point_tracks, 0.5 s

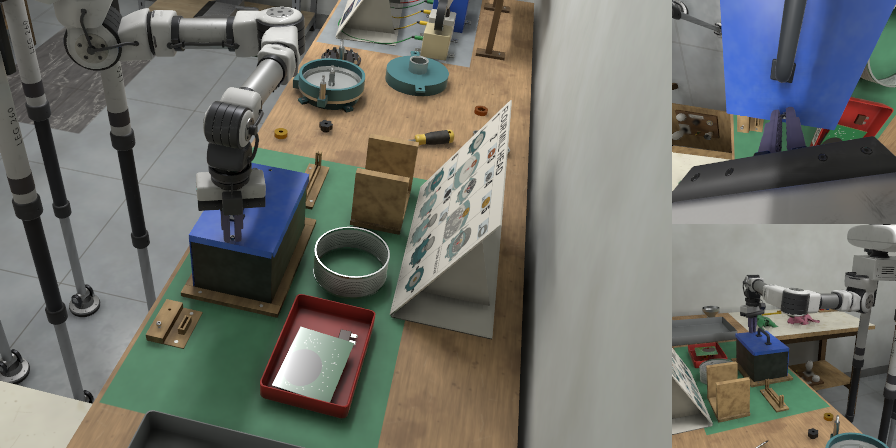R -182 17 1230, -7 76 64, 98 -6 18, 8. Base. Camera 967, 7 -77 -64
0: (229.6, 177.5, 1.153)
1: (223.4, 233.0, 1.227)
2: (239.4, 232.0, 1.233)
base: (0.000, 0.000, 0.000)

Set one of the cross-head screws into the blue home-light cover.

0: (230.1, 178.1, 1.154)
1: (220.8, 233.8, 1.227)
2: (243.1, 232.3, 1.234)
